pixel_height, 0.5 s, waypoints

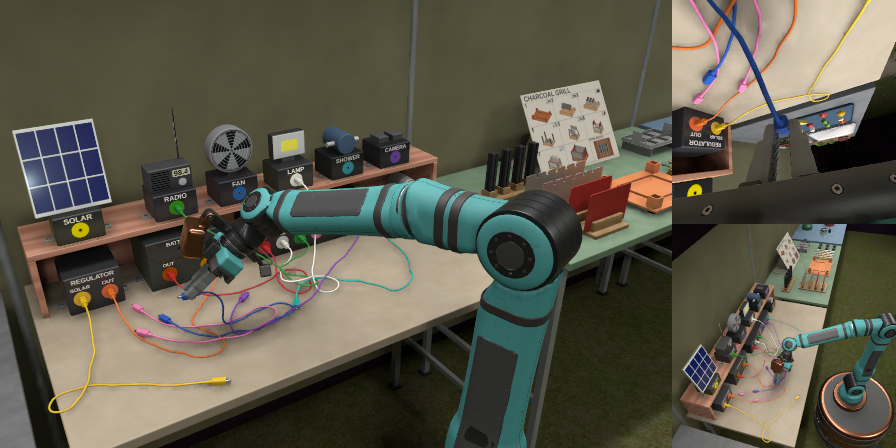R -301 674 1055, -71 67 -23, 31 0 -95, 12. Base. Camera 819, 0 45 89, 100 1 0

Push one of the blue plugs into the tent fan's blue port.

R260216260500549499488 B500500500
